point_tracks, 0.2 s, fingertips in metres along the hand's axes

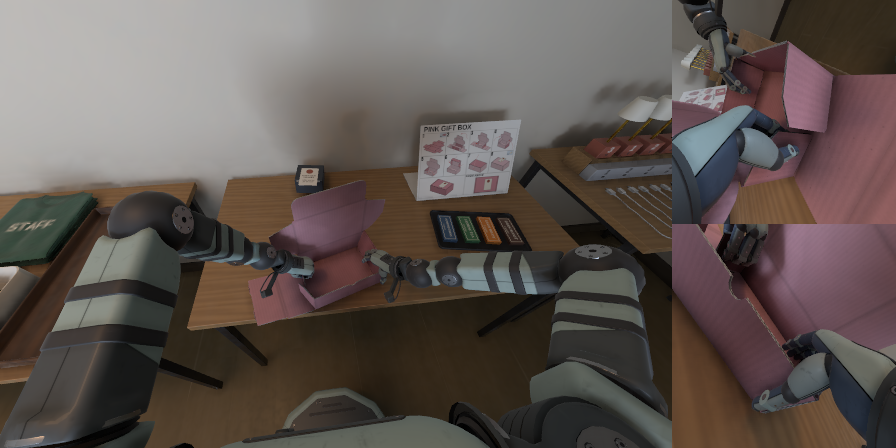R 121 150 761, -12 53 84, -58 -72 37, 75, tips 12 -4 105, 17 83 105, 3 83 105, -9 85 102. L -103 166 756, -9 46 88, -99 7 -14, 0, tips 13 -32 103, 17 -42 104, 5 -40 103, -10 -45 100. Base. Camera 1516, 0 -65 -76
0: (383.4, 254.0, 0.660)
1: (382.2, 281.6, 0.743)
2: (363.3, 258.1, 0.779)
3 thumb: (0.012, -0.004, 0.105)
4 index: (0.017, 0.083, 0.105)
5 middle: (0.003, 0.083, 0.105)
6 ring: (-0.009, 0.085, 0.102)
10: (301.2, 263.0, 0.650)
11: (299.5, 275.2, 0.754)
12: (305.8, 274.5, 0.757)
13 thumb: (0.013, -0.032, 0.103)
14 index: (0.017, -0.042, 0.104)
15 middle: (0.005, -0.040, 0.103)
16 ring: (-0.010, -0.045, 0.100)
base: (0.000, 0.000, 0.000)

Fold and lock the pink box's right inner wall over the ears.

0: (384.7, 253.0, 0.663)
1: (383.1, 280.8, 0.746)
2: (365.1, 256.8, 0.783)
3 thumb: (0.013, -0.005, 0.105)
5 middle: (0.003, 0.082, 0.105)
6 ring: (-0.015, 0.081, 0.102)
10: (301.0, 265.3, 0.656)
11: (299.1, 277.5, 0.760)
12: (305.3, 276.9, 0.762)
13 thumb: (0.016, -0.061, 0.088)
14 index: (0.016, -0.027, 0.096)
15 middle: (0.004, -0.033, 0.100)
16 ring: (-0.010, -0.046, 0.101)
